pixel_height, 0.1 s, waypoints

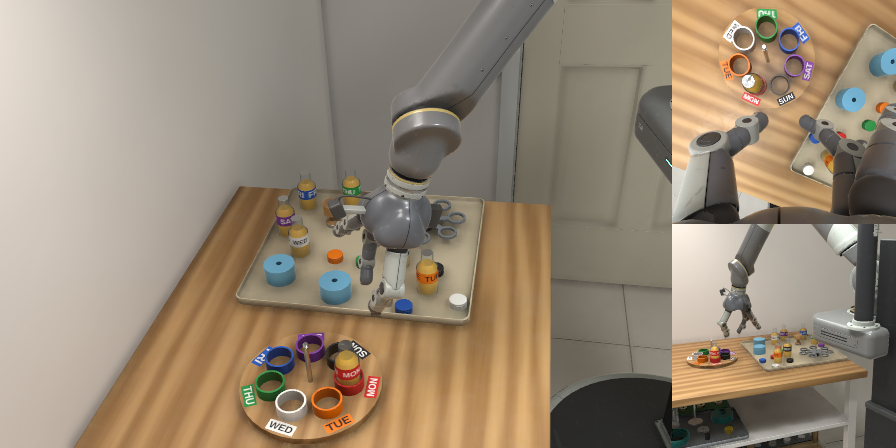R -1 712 861, -30 95 -2, -19 -4 98, 42, tips 0 -34 176, 30 124 157, 0 31 178, -30 113 166. Camera 864, -5 57 82, 100 8 0

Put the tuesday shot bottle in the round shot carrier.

R395260142501520493501t500500500i500501499m500500500r500506495
